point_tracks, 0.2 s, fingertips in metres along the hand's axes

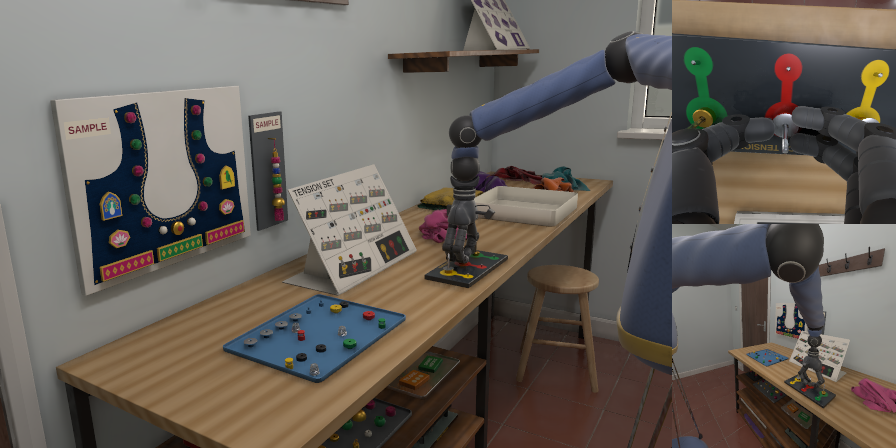R 358 100 1686, 3 96 26, -60 23 -77, 15, tips 0 -21 158, 15 17 160, -15 17 160. Camera 581, -4 -96 -26
0: (462.7, 217.3, 1.654)
1: (464.4, 256.7, 1.699)
2: (459.0, 260.1, 1.672)
3 thumb: (0.000, -0.021, 0.158)
4 index: (0.015, 0.017, 0.160)
5 middle: (-0.015, 0.017, 0.160)

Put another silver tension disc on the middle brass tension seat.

0: (462.8, 217.8, 1.654)
1: (464.4, 257.3, 1.698)
2: (459.3, 260.5, 1.673)
3 thumb: (0.000, -0.020, 0.158)
4 index: (0.015, 0.017, 0.159)
5 middle: (-0.015, 0.016, 0.160)
